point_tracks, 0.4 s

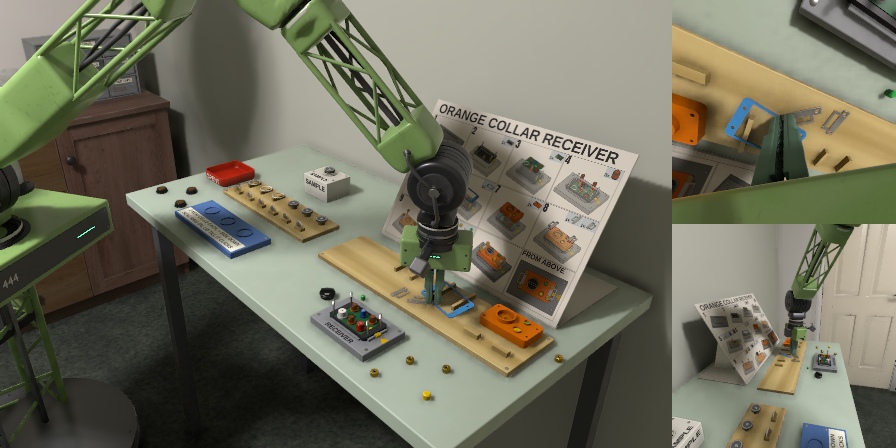R 166 136 1001, 4 85 52, -98 -8 21, 4. Camera 1410, -1 -89 -46
0: (435.6, 243.7, 0.939)
1: (439.1, 302.9, 0.998)
2: (425.2, 301.5, 1.003)

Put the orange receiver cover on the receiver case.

0: (430.5, 236.2, 0.934)
1: (444.1, 297.0, 0.992)
2: (408.1, 293.1, 1.003)
